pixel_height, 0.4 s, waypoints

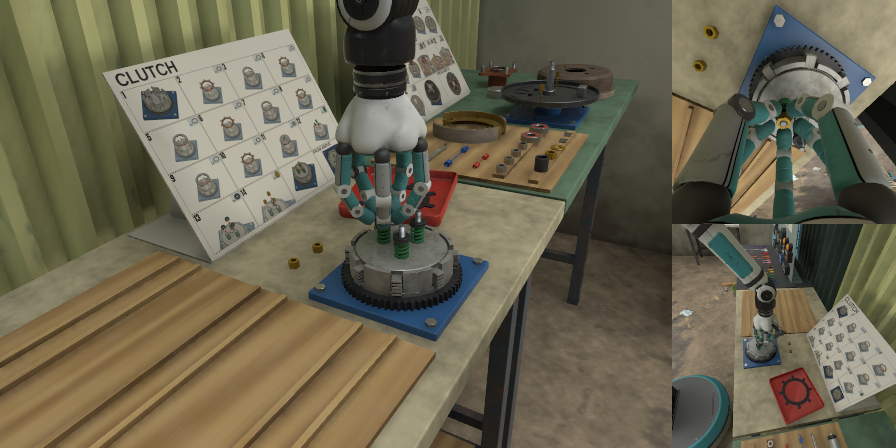R 42 297 611, 0 100 0, 55 0 -84, 20, tips 0 -18 147, 17 -6 146, 11 15 147, -11 15 147, -18 -5 146. Camera 398, -3 45 89, 100 6 0

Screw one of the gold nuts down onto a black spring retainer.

R381210101500500500491t500506500i496502501m497496500r503496500l504501501
